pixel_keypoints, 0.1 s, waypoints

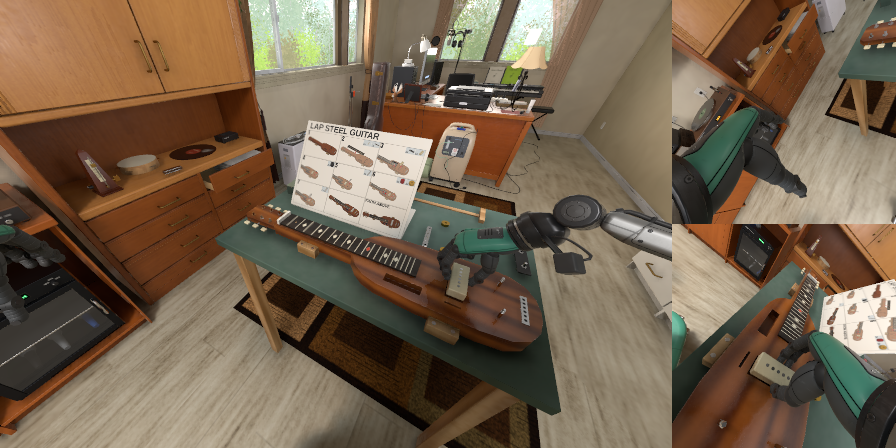R 266 113 487, -2 79 61, -88 -31 36, 30, tips 15 21 125, 23 66 126, 6 66 125, -10 43 56, -22 42 51. L -452 89 338, 1 78 63, 47 55 -69, 96, tips 15 12 123, 21 -106 124, 4 -106 125, -13 -107 122, -28 -104 102. Base. Head 0 30. Camera 1288, 0 -78 -62

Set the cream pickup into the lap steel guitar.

R643516503629582510612572499t501518496i500491498m499491497r500500500l501499501 L128493500t500500500m500500500r500500500 B500500500 E496500
